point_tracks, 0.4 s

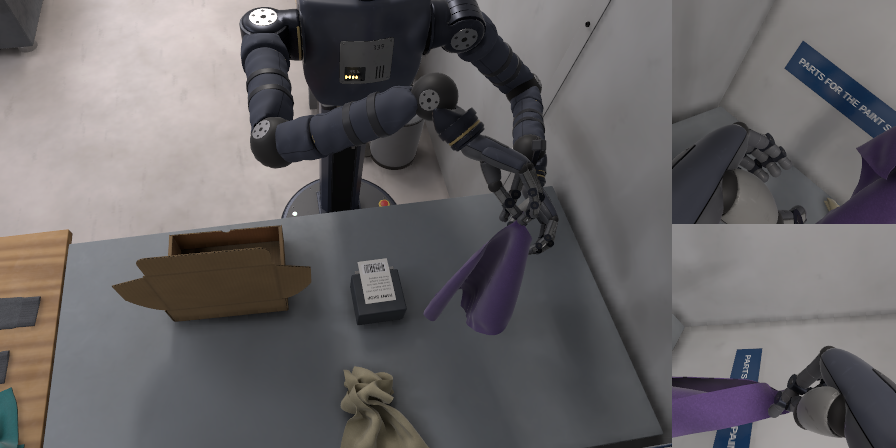R 273 -14 780, 9 98 20, 97 -4 -23, 0, tips 10 64 116, 21 44 123, 4 72 127, -13 68 122, -28 83 110. L 406 36 1060, -61 78 -10, -77 -57 30, 40, tips 15 -19 124, 21 -74 125, 4 -74 125, -13 -75 121, -28 -76 109. Base. Camera 1196, 3 -49 -87
0: (503.6, 139.2, 0.756)
1: (498.1, 214.7, 0.783)
2: (511.2, 214.2, 0.778)
3: (0.010, 0.064, 0.116)
4: (0.021, 0.044, 0.123)
5: (0.004, 0.072, 0.127)
6: (-0.013, 0.068, 0.122)
7: (-0.028, 0.083, 0.110)
10: (551.9, 196.9, 1.072)
11: (508.6, 231.8, 1.069)
12: (532.7, 247.5, 1.052)
13: (0.015, -0.019, 0.124)
14: (0.021, -0.074, 0.125)
15: (0.004, -0.074, 0.125)
16: (-0.013, -0.075, 0.121)
17: (-0.028, -0.076, 0.109)
base: (0.000, 0.000, 0.000)

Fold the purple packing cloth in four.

0: (503.6, 139.1, 0.756)
1: (498.2, 214.7, 0.783)
2: (511.2, 214.2, 0.778)
3: (0.020, 0.079, 0.107)
4: (0.019, 0.032, 0.117)
5: (0.004, 0.065, 0.125)
10: (551.8, 196.9, 1.072)
11: (508.5, 231.7, 1.070)
12: (532.7, 247.5, 1.051)
15: (0.003, -0.074, 0.125)
17: (-0.027, -0.076, 0.110)
